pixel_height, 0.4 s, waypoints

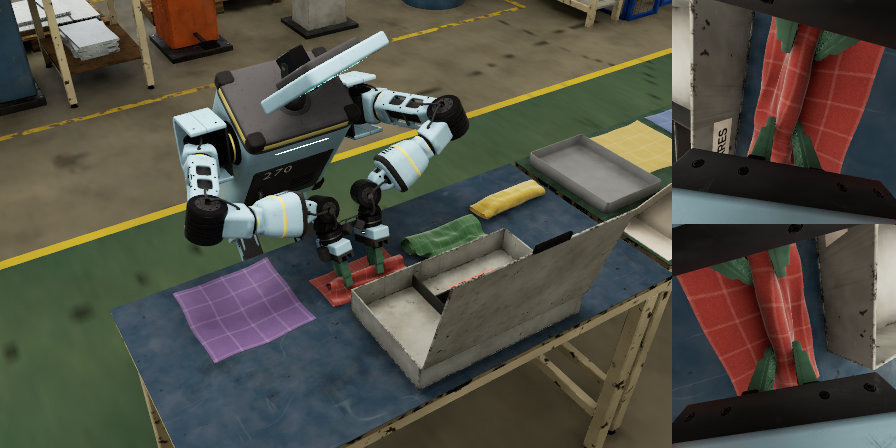R 15 1248 1392, 29 91 -30, 48 -41 -78, 24. L 99 1249 1444, 14 91 -39, -47 41 78, 24. Base. Camera 1272, -1 61 80, 100 1 0

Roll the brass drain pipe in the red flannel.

R347282023500500500491 L378269023500501500491 B500500500
